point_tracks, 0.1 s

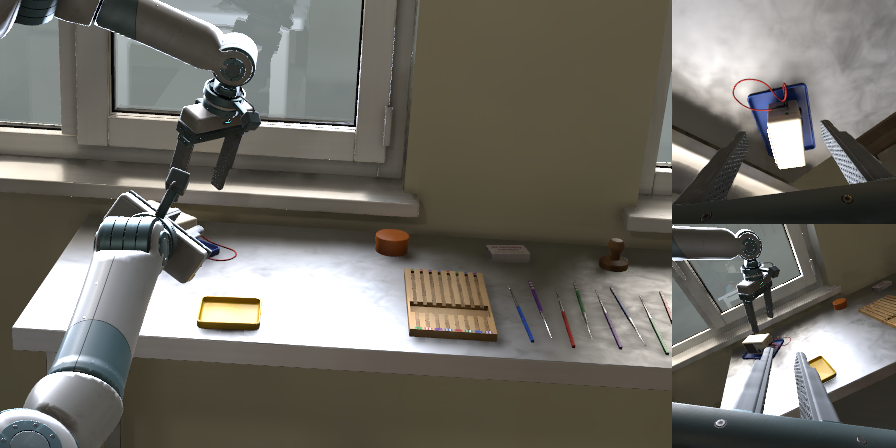R -210 3 1541, 10 -10 99, 80 60 -2, 28. L -245 -65 1963, -31 79 54, -67 22 -71, 95. Camera 786, 6 -94 -35
0: (160.6, 234.2, 1.422)
1: (168.5, 214.3, 1.541)
2: (196.4, 235.5, 1.540)
10: (212.2, 129.1, 1.899)
11: (169.8, 192.6, 1.922)
12: (219.1, 179.6, 2.004)

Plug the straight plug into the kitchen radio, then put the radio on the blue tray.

0: (160.6, 234.1, 1.422)
1: (168.4, 214.2, 1.541)
2: (196.3, 235.4, 1.541)
10: (212.5, 128.1, 1.898)
11: (169.9, 191.5, 1.921)
12: (219.3, 178.6, 2.003)
